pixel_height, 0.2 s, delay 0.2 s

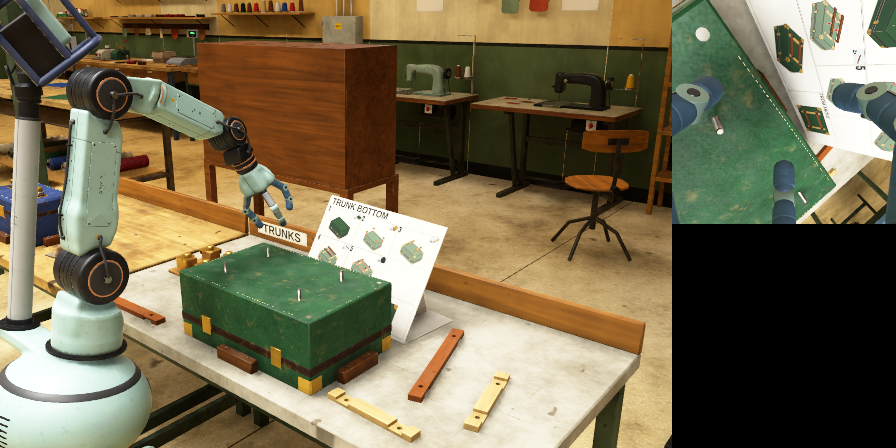R -157 510 1651, 45 88 14, 88 -41 -22, 82, tips 0 -55 147, 40 23 146, -40 23 146. Base. Camera 774, 0 31 95, 100 1 0

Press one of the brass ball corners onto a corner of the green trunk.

R253222225498508517465t500517494i483490486m517490486 B500500500
